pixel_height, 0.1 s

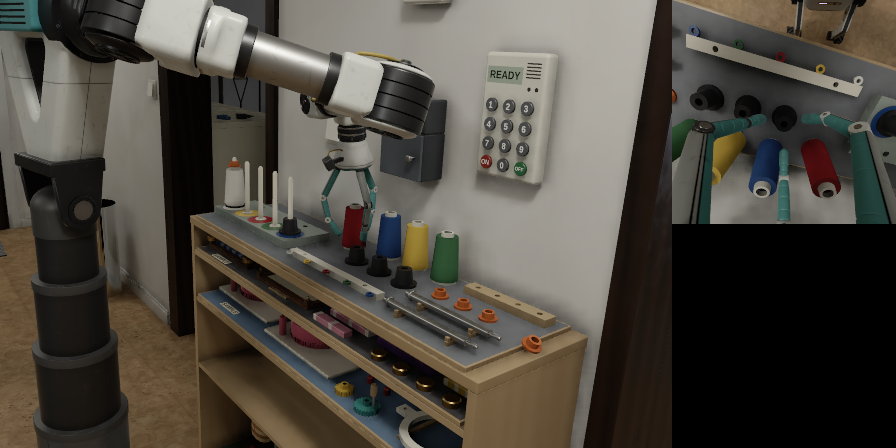R 56 393 1298, 8 100 6, -37 -3 93, 63, tips 0 -38 199, 33 19 199, -33 19 200. Base. Camera 477, 1 28 96, 100 -3 0

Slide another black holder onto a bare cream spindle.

R355232079500500500500t500500500i500500500m500500500 B500500500
